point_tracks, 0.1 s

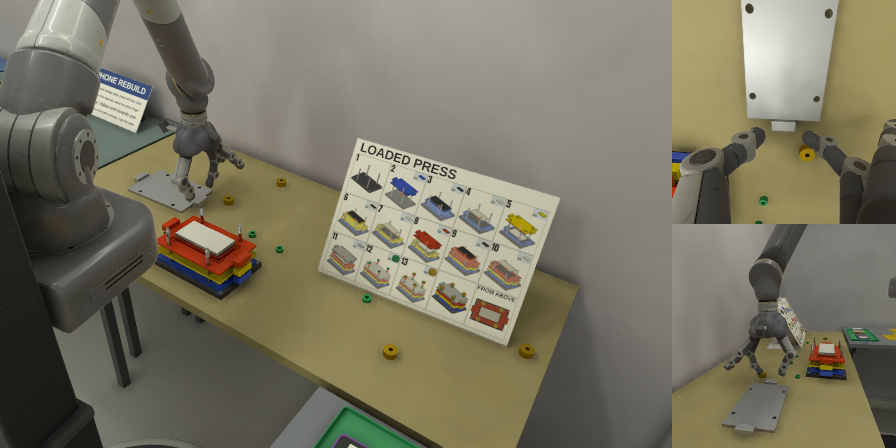R -339 -95 1357, -7 81 59, 48 -49 73, 49, tips 0 -37 176, 30 125 157, 0 35 178, -30 125 157. Base. Camera 794, 7 -81 -58
0: (195.2, 141.7, 1.287)
1: (189.5, 191.0, 1.332)
2: (208.0, 178.9, 1.382)
3: (0.000, -0.037, 0.176)
4: (0.030, 0.125, 0.157)
5: (0.000, 0.035, 0.178)
6: (-0.030, 0.125, 0.157)
base: (0.000, 0.000, 0.000)

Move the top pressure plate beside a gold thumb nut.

0: (195.3, 142.6, 1.288)
1: (189.6, 191.8, 1.333)
2: (208.1, 179.6, 1.383)
4: (0.030, 0.124, 0.157)
